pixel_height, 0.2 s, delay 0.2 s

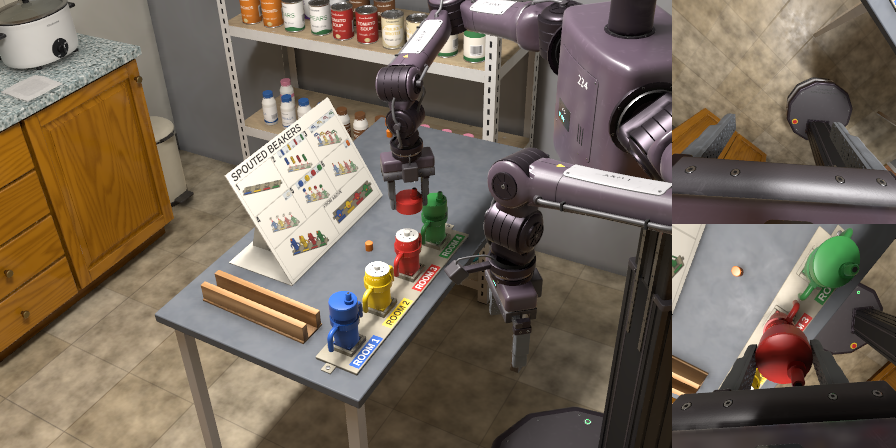R 83 989 1465, 1 100 0, 99 -1 11, 59. L 201 884 923, 0 100 0, -12 0 99, 110. Base. Camera 1183, -5 58 82, 100 8 0

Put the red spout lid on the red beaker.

R405218160500484501492 L507331299 B500500500
